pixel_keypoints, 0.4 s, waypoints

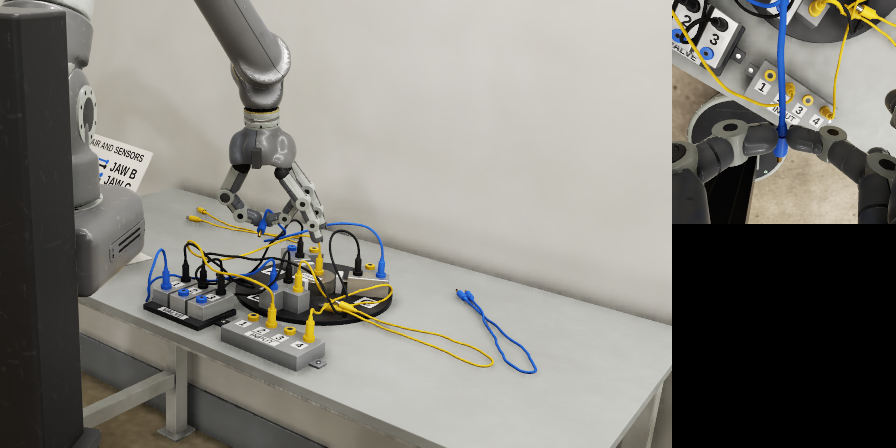R -124 -2 1380, -1 92 39, 100 4 -8, 5, tips 0 -17 158, 30 95 177, 0 12 161, -30 94 177. Base. Camera 636, 6 -95 -30

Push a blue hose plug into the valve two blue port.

R384422517396506532406506530t500517489i500500500m500473481r500500500 B500500500
